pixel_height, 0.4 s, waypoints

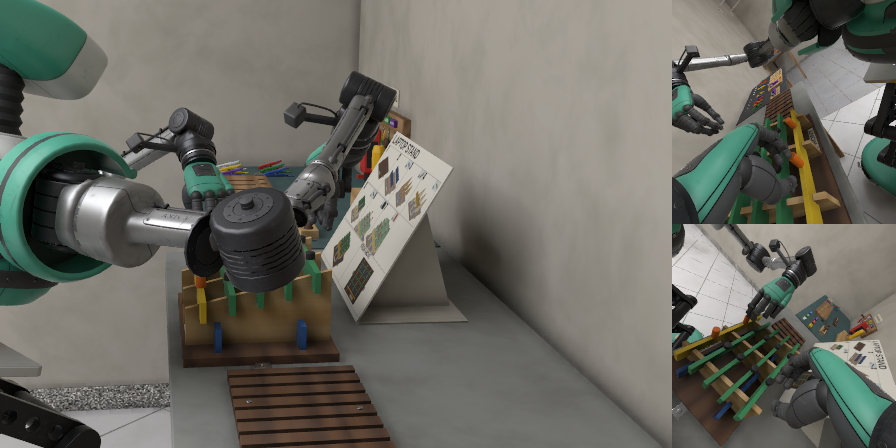R -11 332 1437, 0 100 0, -42 0 91, 22, tips 15 28 125, 23 65 125, 6 65 125, -10 41 66, -22 39 60. L -210 408 1559, 6 98 -18, -35 19 92, 23, tips 15 -28 124, 24 -67 124, 6 -66 125, -10 -40 66, -22 -39 59. Base. Camera 531, 1 23 97, 100 -3 0

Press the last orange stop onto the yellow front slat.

R328219207500486500518t500491500i500509500m500509500r500500500l500500500 L200229142500500500511t500508500i499495502m500493500r500500500l500500500 B500500500
